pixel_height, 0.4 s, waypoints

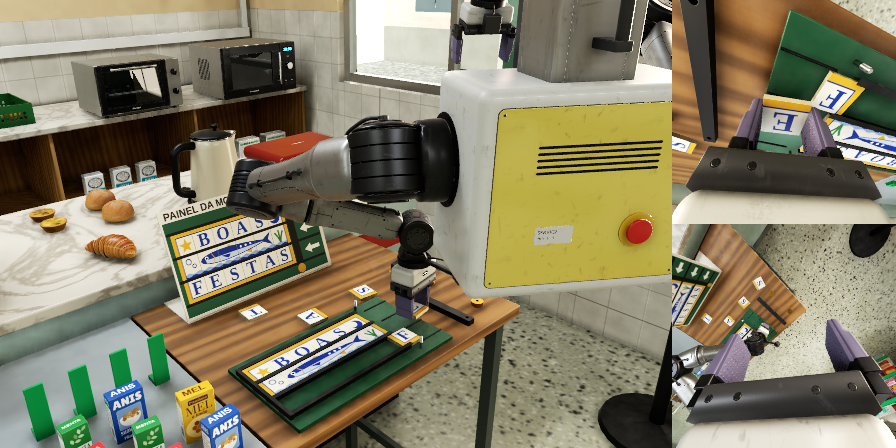R 302 153 1274, -2 98 20, 99 0 12, 94. L 149 643 1073, 0 100 0, -64 -1 -77, 49. Base. Camera 697, -1 39 92, 100 2 0

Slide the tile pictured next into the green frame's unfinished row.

R479054544 L424317038500518500491 B500500500
